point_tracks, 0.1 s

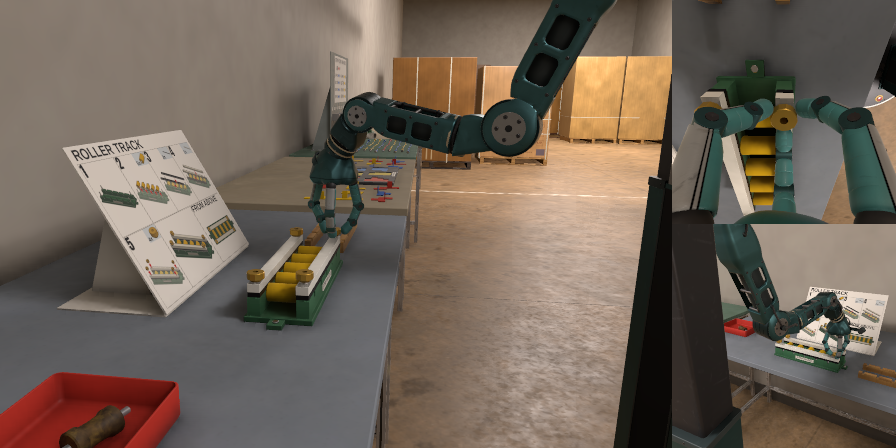R -4 8 1113, -1 97 23, 78 15 -61, 27, tips 0 -21 152, 19 11 152, -19 11 152. Base. Camera 349, 0 -97 -23
0: (333.4, 167.8, 1.085)
1: (324.1, 225.2, 1.127)
2: (342.3, 228.8, 1.099)
3: (0.000, -0.021, 0.152)
4: (0.019, 0.011, 0.152)
5: (-0.019, 0.011, 0.152)
base: (0.000, 0.000, 0.000)

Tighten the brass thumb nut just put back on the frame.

0: (333.3, 167.8, 1.085)
1: (327.9, 226.0, 1.121)
2: (338.3, 228.0, 1.104)
3: (0.000, -0.008, 0.147)
4: (0.004, 0.002, 0.144)
5: (-0.004, 0.002, 0.144)
